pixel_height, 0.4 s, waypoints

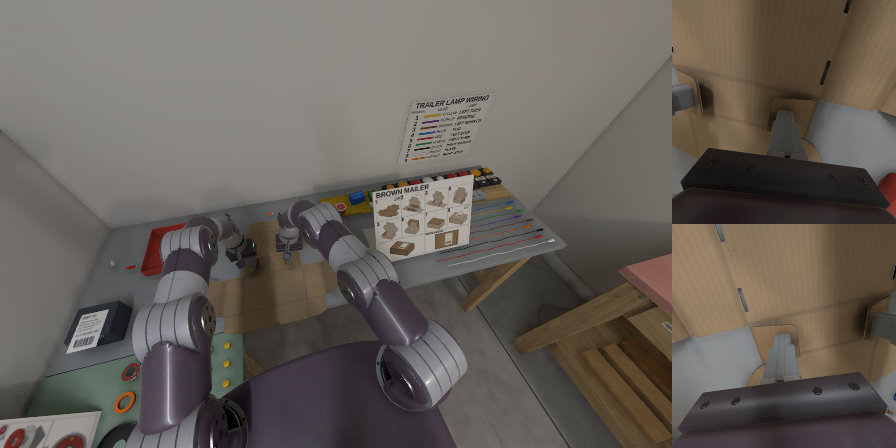R -186 806 521, -15 99 -3, -96 -15 -23, 0. L -324 806 492, 14 99 4, -96 15 -23, 0. Base. Camera 845, 0 76 65, 100 0 0

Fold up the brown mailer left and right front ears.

R304251084503500485500 L230264084496500515501 B500500500
